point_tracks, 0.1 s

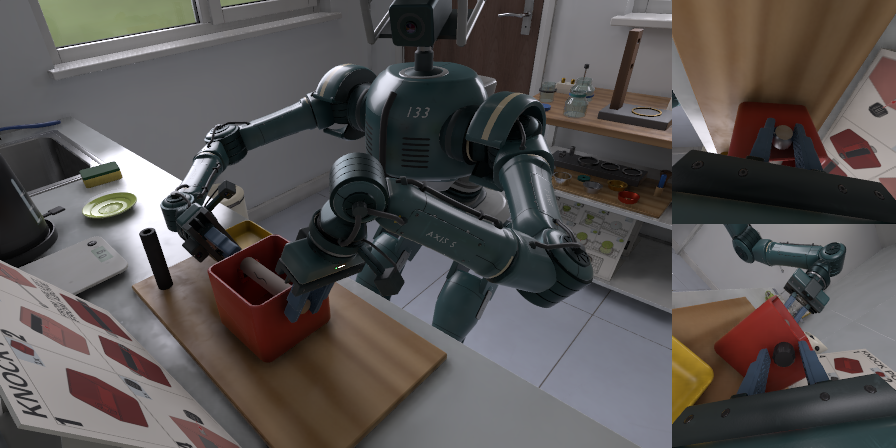R -154 55 717, 67 37 -64, -35 -61 -72, 40. L -45 114 613, -33 73 59, -73 20 -65, 26. Base. Camera 512, -7 -84 -53
0: (202.2, 229.1, 0.793)
1: (247.8, 267.7, 0.738)
2: (228.8, 246.9, 0.695)
10: (330.7, 244.2, 0.542)
11: (289.0, 311.6, 0.598)
12: (315.3, 300.9, 0.628)
base: (0.000, 0.000, 0.000)

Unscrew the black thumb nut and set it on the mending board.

0: (201.8, 228.4, 0.793)
1: (253.0, 260.2, 0.741)
2: (222.2, 254.2, 0.692)
10: (352.6, 242.7, 0.571)
11: (293.3, 307.0, 0.601)
12: (310.4, 306.7, 0.626)
